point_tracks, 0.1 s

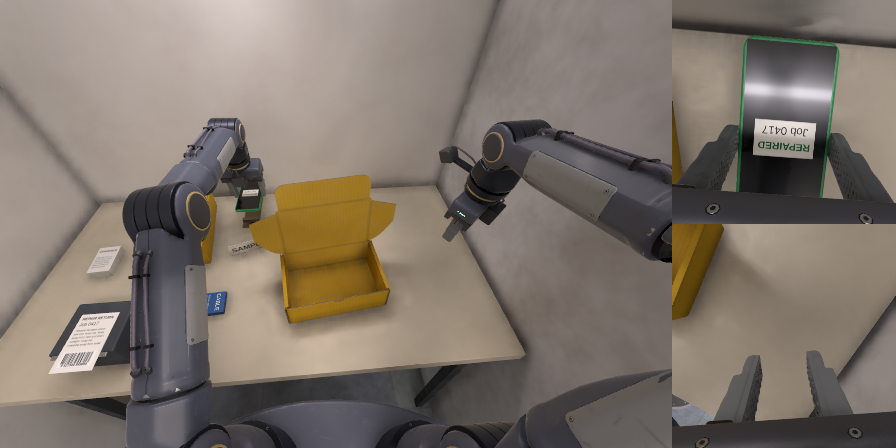R 252 11 583, -4 56 83, 73 -55 41, 36. L -263 -97 839, -2 53 85, 100 -6 6, 72. Base. Head 0 46. Camera 629, 0 -69 -72
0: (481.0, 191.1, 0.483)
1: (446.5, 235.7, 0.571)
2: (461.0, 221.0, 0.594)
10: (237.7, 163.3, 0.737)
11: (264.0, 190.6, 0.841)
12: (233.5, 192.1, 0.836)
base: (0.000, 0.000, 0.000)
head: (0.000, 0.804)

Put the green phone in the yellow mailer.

0: (481.2, 191.2, 0.483)
1: (446.6, 235.8, 0.571)
2: (461.2, 221.1, 0.594)
10: (231.9, 160.3, 0.695)
11: (259.8, 190.2, 0.797)
12: (230.0, 190.4, 0.796)
